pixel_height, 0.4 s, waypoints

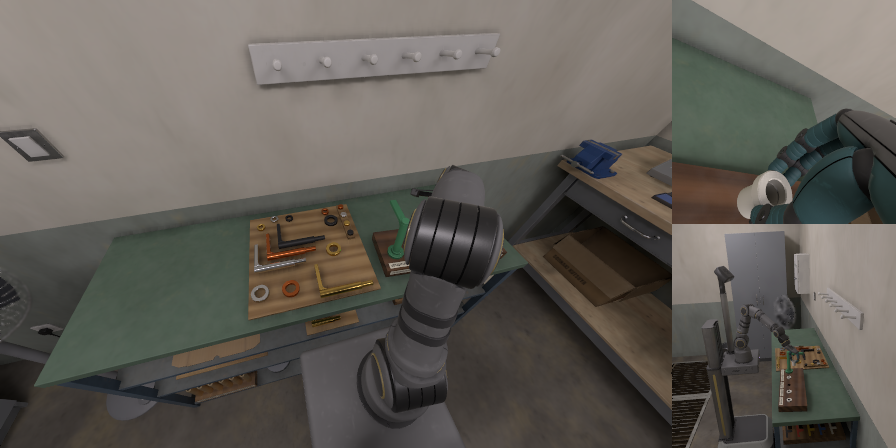R 304 497 516, 0 100 0, 42 0 91, 25, tips 12 19 104, 18 56 105, 3 57 105. Base. Camera 688, 0 73 68, 100 0 0

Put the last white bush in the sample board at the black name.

R445232112500531499485t501517496i499489497m500494498 B500500500
